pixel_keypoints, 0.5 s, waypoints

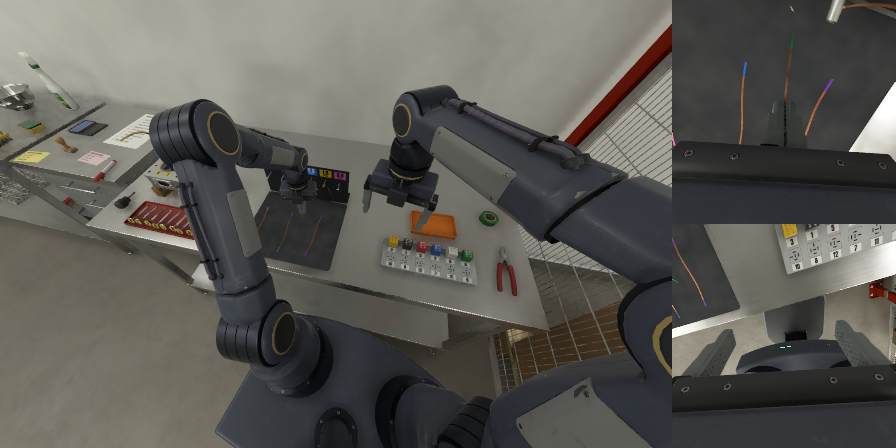R 125 -20 495, 0 60 80, 91 34 -25, 110. L -121 -52 808, 0 59 81, 100 4 -3, 1. Camera 1546, 0 -60 -80

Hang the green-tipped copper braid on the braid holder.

R569422500528472500584500500 L446412444458451455448455447
